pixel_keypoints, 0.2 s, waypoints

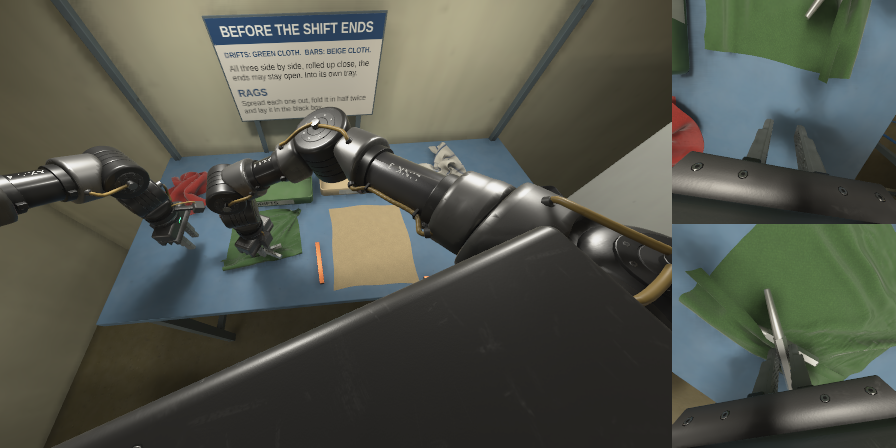R -226 82 708, 1 54 84, 35 -79 50, 15. L -436 49 679, 0 54 84, 9 84 -54, 30. Base. Head -23 57. Camera 670, 0 -54 -84

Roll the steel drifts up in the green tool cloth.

R416508499426542503430532496 L331489500 B500500500 E501500
